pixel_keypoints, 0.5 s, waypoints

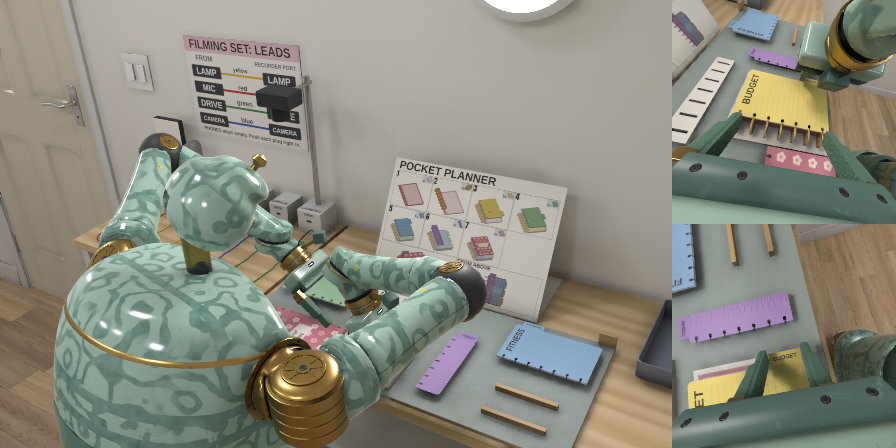R 118 266 1351, 48 86 17, -54 44 -72, 43. L 11 174 1453, 70 71 -10, -54 44 -72, 110. Base. Camera 1739, -7 -88 -48

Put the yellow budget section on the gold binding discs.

R530629503565693501552716506 L466559500486646498521596501 B500500500
